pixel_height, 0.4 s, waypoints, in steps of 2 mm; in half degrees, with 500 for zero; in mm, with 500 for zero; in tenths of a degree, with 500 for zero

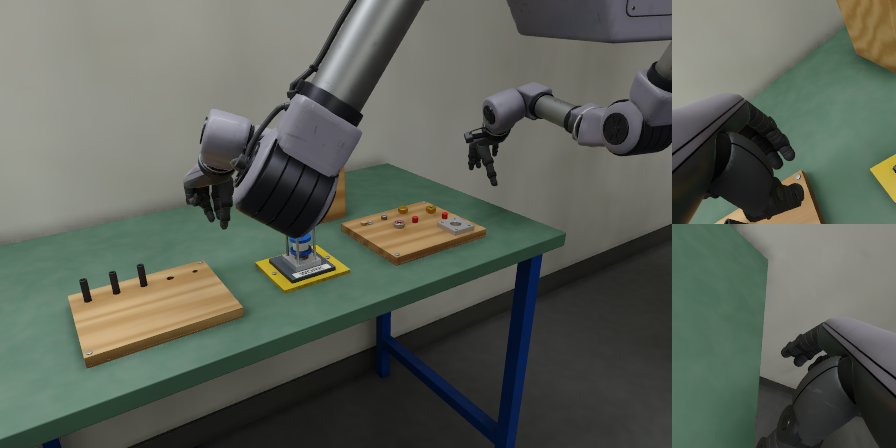R 370 420 1282, 20 98 10, -17 -7 98, 96, tips 15 -12 123, 26 105 124, 5 106 125, -16 106 122, -40 102 103. L -235 382 930, -4 100 7, 54 8 -84, 24, tips 15 -27 124, 22 -66 125, 5 -66 125, -11 -40 66, -27 -38 59. Base. Camera 1365, -1 40 92, 100 3 0

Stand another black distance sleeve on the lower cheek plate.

R483172473 L137249473498532500501t500500500i500500500m500500500r500500500l500499500 B500500500
